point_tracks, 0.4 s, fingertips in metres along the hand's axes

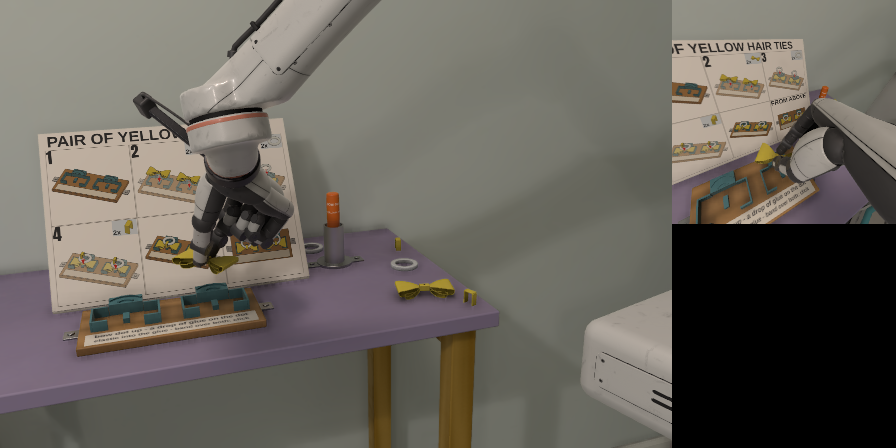R -182 38 910, -42 78 47, 44 -28 85, 0, tips 21 51 176, 23 76 178, 9 64 89, -14 61 80, -31 59 73. Base. Camera 393, -3 -96 -29
0: (237.7, 181.9, 0.854)
1: (204.4, 251.5, 0.901)
2: (212.9, 247.2, 0.918)
3 thumb: (0.021, 0.051, 0.176)
4 index: (0.023, 0.076, 0.178)
5 middle: (0.009, 0.064, 0.089)
6 ring: (-0.014, 0.061, 0.080)
7 little: (-0.031, 0.059, 0.073)
base: (0.000, 0.000, 0.000)

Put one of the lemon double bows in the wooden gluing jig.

0: (207.6, 183.5, 0.855)
1: (171.9, 257.4, 0.886)
2: (177.6, 252.5, 0.905)
3 thumb: (0.023, 0.062, 0.174)
4 index: (0.024, 0.066, 0.175)
7 little: (-0.030, 0.059, 0.073)
